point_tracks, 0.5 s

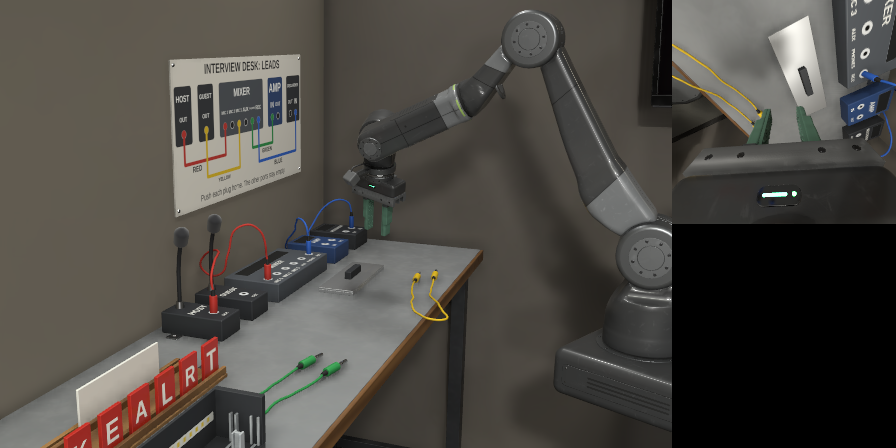R 90 5 1770, -1 88 47, -77 -31 56, 35. Base. Camera 1342, 0 -97 -22
0: (378.1, 175.6, 1.713)
1: (386.3, 229.4, 1.755)
2: (366.2, 221.5, 1.786)
base: (0.000, 0.000, 0.000)

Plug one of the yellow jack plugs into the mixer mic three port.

0: (402.7, 193.5, 1.719)
1: (418.3, 232.9, 1.798)
2: (394.4, 229.0, 1.815)
